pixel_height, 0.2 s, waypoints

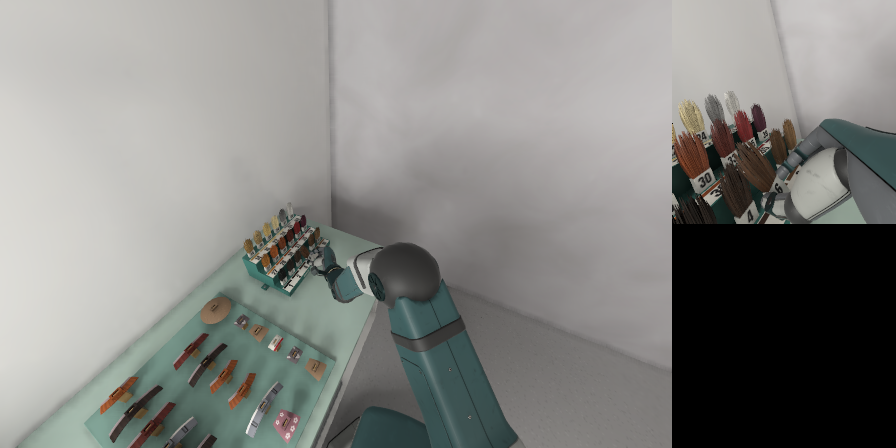R -96 658 547, -76 52 40, 37 -16 91, 10, tips 16 28 124, 15 63 126, 7 45 64. Base. Head 28 42. Camera 727, 0 67 74, 100 0 0

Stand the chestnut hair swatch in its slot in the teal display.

R308252067499507524490t500509498i502490497m500500500 B500500500
